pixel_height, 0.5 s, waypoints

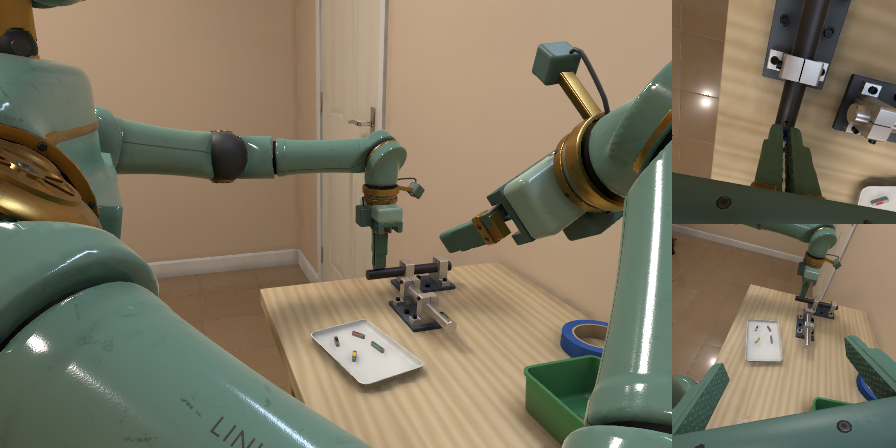R 157 133 492, -26 46 85, 80 -39 46, 110. L 85 373 980, 0 100 0, 29 0 -96, 5. Camera 439, 0 29 96, 100 0 0

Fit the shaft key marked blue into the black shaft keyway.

R499207306 L378262060500500500496
